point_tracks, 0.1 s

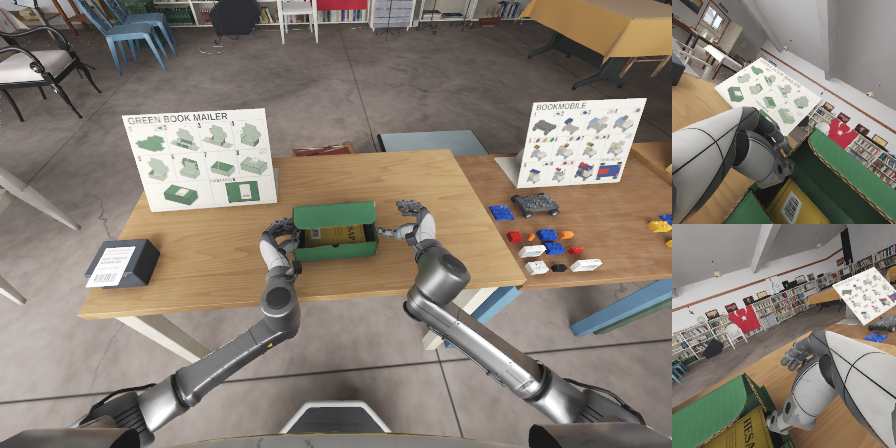R 146 -16 704, -59 -16 79, 65 -67 35, 74, tips 11 6 134, 25 96 135, 6 96 135, -11 97 131. L -113 8 726, 45 -50 74, 86 47 -20, 5, tips 18 -44 132, 25 -67 135, 6 -64 135, -11 -62 131. Base. Head 0 50. Camera 678, 0 -64 -77
0: (430.9, 224.2, 0.609)
1: (380.1, 228.9, 0.687)
2: (401.1, 205.1, 0.720)
3: (0.011, 0.006, 0.134)
4: (0.025, 0.096, 0.135)
5: (0.006, 0.096, 0.135)
6: (-0.011, 0.097, 0.131)
10: (264.7, 251.9, 0.637)
11: (297.0, 228.3, 0.723)
12: (289.4, 223.9, 0.728)
13: (0.018, -0.044, 0.132)
14: (0.025, -0.067, 0.135)
15: (0.006, -0.064, 0.135)
16: (-0.011, -0.062, 0.131)
base: (0.000, 0.000, 0.000)
head: (-0.008, 0.878)

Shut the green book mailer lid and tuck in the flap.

0: (432.9, 211.5, 0.596)
1: (383.7, 225.4, 0.679)
2: (402.9, 200.8, 0.715)
10: (264.9, 251.9, 0.637)
11: (296.8, 228.0, 0.724)
12: (290.7, 224.5, 0.728)
13: (0.015, -0.053, 0.128)
14: (0.023, -0.059, 0.133)
15: (0.006, -0.060, 0.133)
16: (-0.012, -0.062, 0.131)
head: (-0.010, 0.877)
